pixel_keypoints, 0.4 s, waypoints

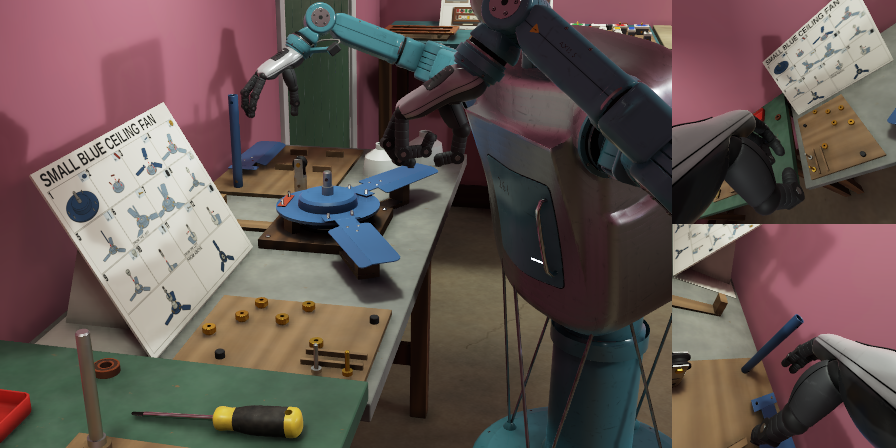R -138 -246 1935, -7 95 31, -90 7 -42, 86, tips 15 -4 124, 21 97 126, 4 97 126. L 113 -68 1130, 2 93 36, 100 -5 7, 11, tips 18 -28 106, 17 -66 108, 6 -43 74. Base. Camera 616, -2 -93 -36

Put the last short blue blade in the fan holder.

R430278546448359536405354559i500500500m500500500 L589280500t500500501i500500500m500500500 B500500500
